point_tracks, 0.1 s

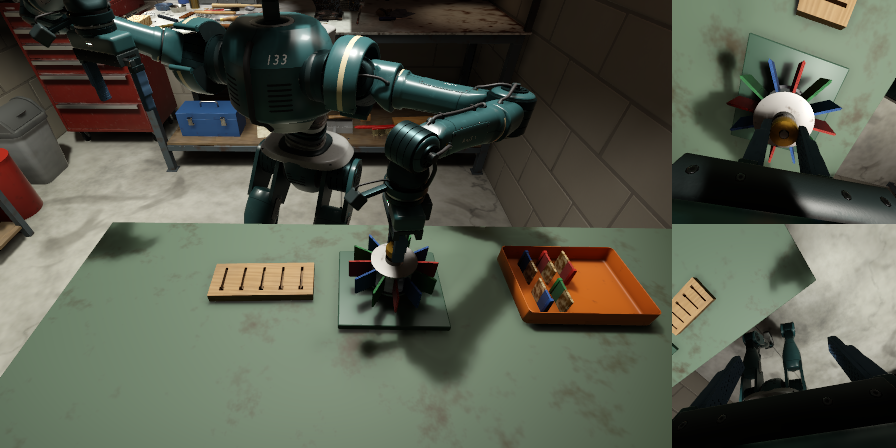R -417 -248 702, 0 74 67, -91 -27 30, 110. L 110 43 650, 0 74 67, -6 -67 74, 33. Base. Camera 598, 0 -74 -67
0: (96.8, 30.8, 0.621)
1: (149.4, 103.2, 0.682)
2: (101.1, 92.5, 0.722)
10: (403.1, 194.7, 0.569)
11: (392.3, 236.5, 0.669)
12: (397.5, 257.3, 0.630)
base: (0.000, 0.000, 0.000)

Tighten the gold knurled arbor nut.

0: (96.9, 30.8, 0.621)
1: (149.4, 103.2, 0.682)
2: (101.1, 92.5, 0.722)
10: (403.7, 194.9, 0.568)
11: (396.6, 239.4, 0.664)
12: (393.9, 254.6, 0.635)
